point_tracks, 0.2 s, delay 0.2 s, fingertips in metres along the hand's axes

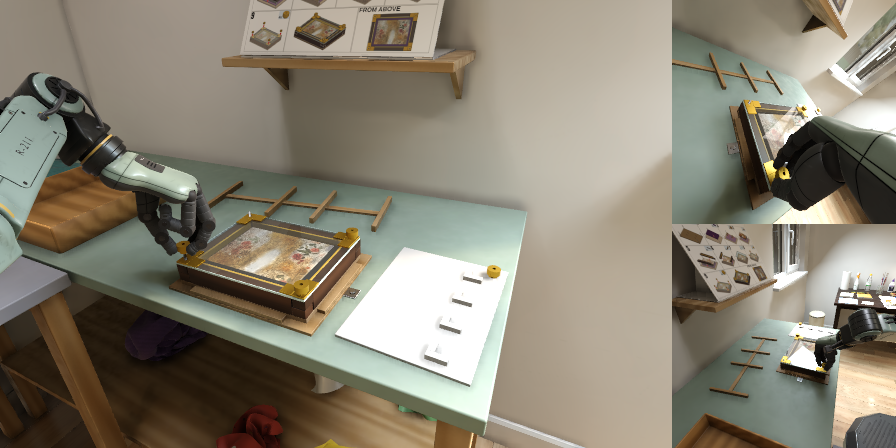R -254 32 672, 5 91 42, 97 -14 19, 12, tips 20 40 148, 31 71 150, 7 72 149, -13 52 68. Base. Camera 411, -3 -89 -46
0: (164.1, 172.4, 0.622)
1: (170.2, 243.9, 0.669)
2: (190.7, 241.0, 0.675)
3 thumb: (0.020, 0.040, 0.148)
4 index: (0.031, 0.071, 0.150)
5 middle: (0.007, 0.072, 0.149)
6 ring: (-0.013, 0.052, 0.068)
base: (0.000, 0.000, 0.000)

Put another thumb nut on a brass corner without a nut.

0: (165.5, 178.3, 0.626)
1: (175.4, 248.3, 0.674)
2: (188.0, 246.5, 0.678)
3 thumb: (0.020, 0.045, 0.147)
4 index: (0.031, 0.069, 0.149)
5 middle: (0.007, 0.069, 0.148)
6 ring: (-0.013, 0.051, 0.068)
